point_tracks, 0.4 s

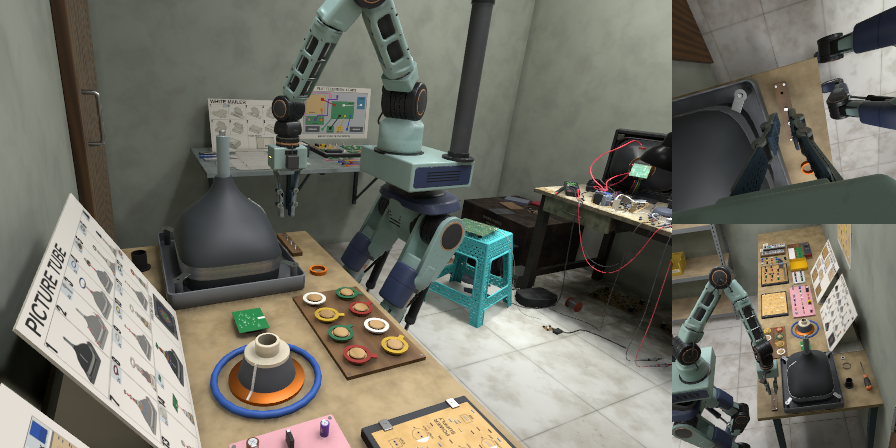R -142 -41 1217, -6 94 34, 91 -9 41, 18. Base. Camera 480, 6 -94 -34
0: (286.1, 167.1, 1.177)
1: (278.9, 209.0, 1.210)
2: (291.4, 208.0, 1.225)
base: (0.000, 0.000, 0.000)

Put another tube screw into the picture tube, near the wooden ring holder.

0: (291.5, 169.5, 1.161)
1: (284.8, 212.4, 1.190)
2: (295.7, 210.2, 1.214)
